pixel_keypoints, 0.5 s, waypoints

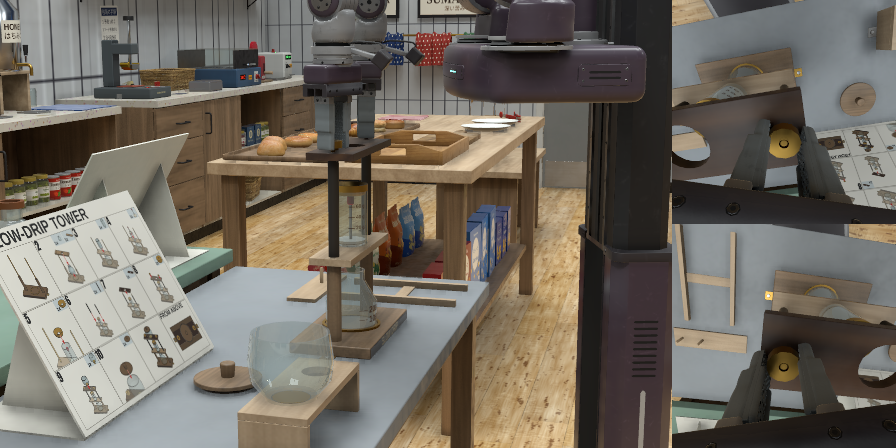R 53 -167 1897, -1 98 18, 2 18 -98, 29. L -4 -133 1708, 0 98 18, -60 15 -78, 28. Base. Camera 527, -1 -98 -18

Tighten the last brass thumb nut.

R529258499539358492520360508 L496263500484375513509376487 B500500500
